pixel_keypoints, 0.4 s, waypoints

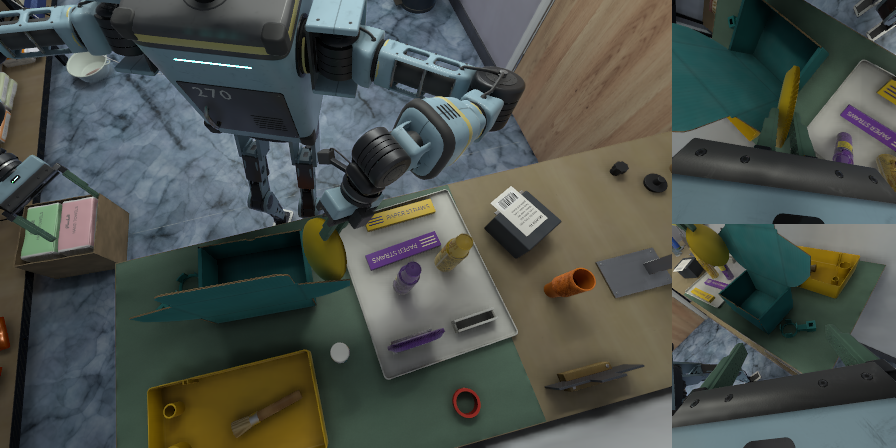R -562 -21 734, 70 62 36, -55 78 -29, 110. L -11 15 687, -39 57 73, 75 -26 60, 17. Base. Camera 940, -3 -37 -93

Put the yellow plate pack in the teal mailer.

R179427500 L458516618436549593423549599 B500500500
